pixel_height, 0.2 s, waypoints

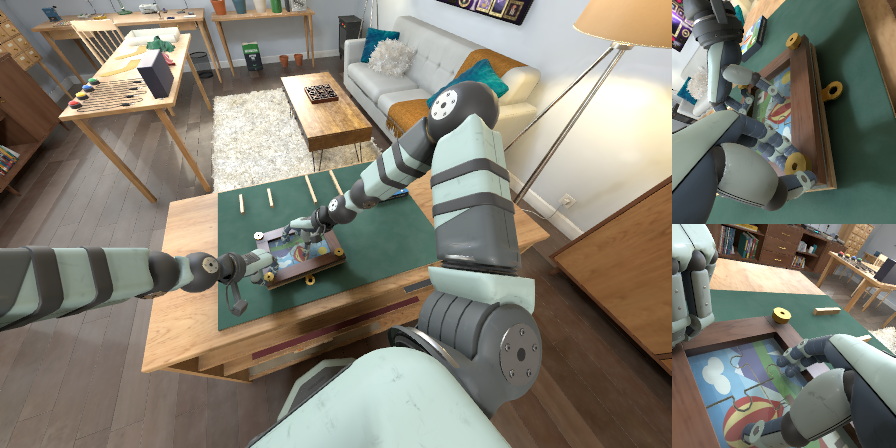R -117 554 347, -29 90 -33, -80 -3 61, 60, tips 13 3 104, 20 76 105, 5 75 105, -8 34 55. L -175 541 248, 1 100 1, -59 1 -80, 16, tips 19 -24 104, 18 -55 106, 5 -51 105, -9 -35 48. Base. Head -34 52. Camera 600, 0 79 61, 100 0 0

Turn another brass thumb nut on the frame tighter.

R296247036498500496499t500500500i500500500m496498502r500501500 L267276058500507500485t496469485i499518494m500514493r500499499
